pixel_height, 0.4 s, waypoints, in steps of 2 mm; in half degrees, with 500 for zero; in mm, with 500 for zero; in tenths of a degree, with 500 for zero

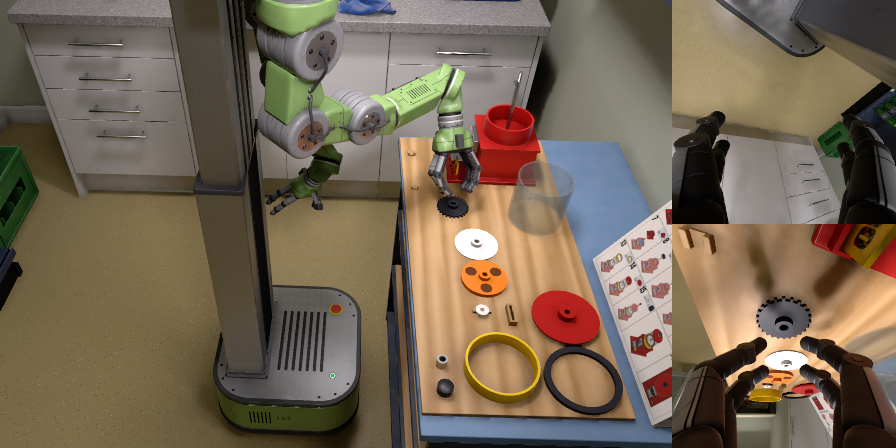R 306 1011 1163, 14 85 -51, 96 0 26, 36, tips 18 -26 147, 18 26 147, -18 26 146, -18 -26 147. L -119 1328 1450, -43 87 26, -82 -25 -51, 126, tips 18 74 147, 18 -74 147, -18 -74 147, -18 74 147. Base. Camera 1939, 1 70 71, 100 -1 0

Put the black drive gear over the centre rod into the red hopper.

R455200447500500500501t500500500i500500500m500500500r500500500 L292202306500500500500 B500500500
